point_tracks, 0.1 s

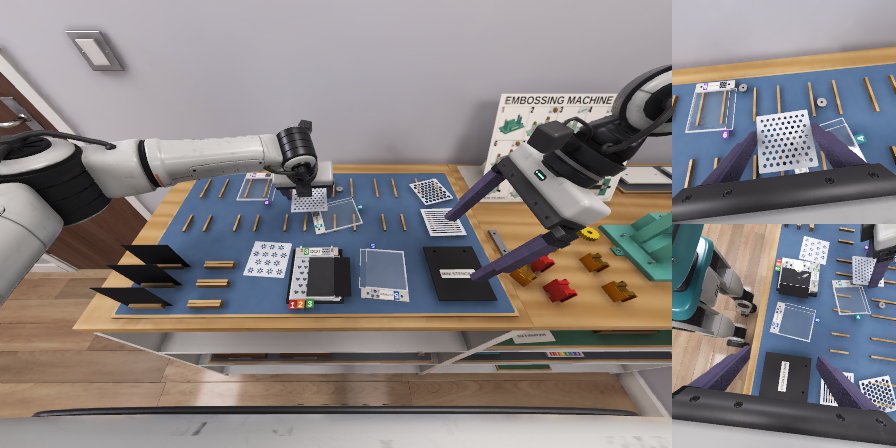R 236 33 407, -34 60 72, -1 -77 64, 120. L -77 -85 638, -3 16 99, 100 -5 4, 99. Base. Head 0 50. Camera 1354, 0 -64 -77
0: (528.9, 195.5, 0.320)
1: (481.7, 277.0, 0.362)
2: (451.7, 212.7, 0.452)
10: (303.6, 178.2, 0.520)
11: (329.0, 192.3, 0.641)
12: (287.0, 194.4, 0.636)
base: (0.000, 0.000, 0.000)
head: (-0.001, 0.874)

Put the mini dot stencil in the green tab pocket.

0: (529.1, 195.1, 0.320)
1: (481.8, 276.7, 0.361)
2: (451.8, 212.4, 0.451)
10: (306.8, 190.5, 0.482)
11: (332.6, 203.7, 0.602)
12: (289.3, 205.7, 0.598)
head: (0.002, 0.873)
